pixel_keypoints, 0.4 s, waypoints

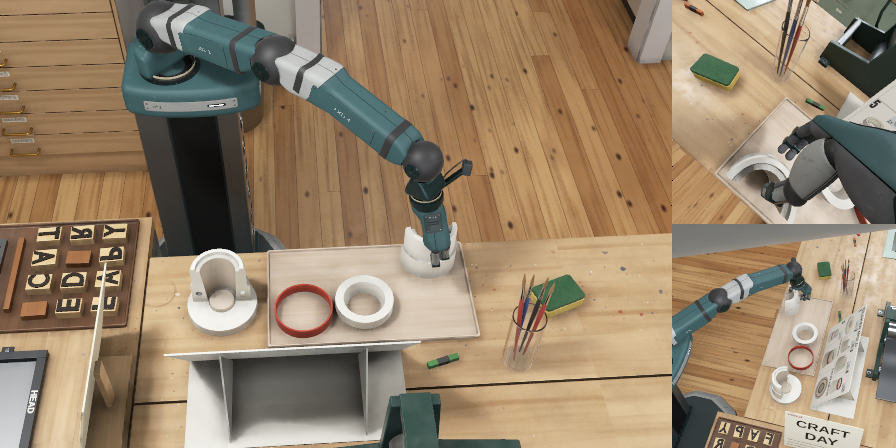R 207 32 1681, 9 19 98, 13 97 -20, 47, tips 15 16 124, 21 78 126, 4 78 125. Camera 1409, 0 -66 -75

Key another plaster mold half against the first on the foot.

R600521515596515513601557514t500500500m500500500
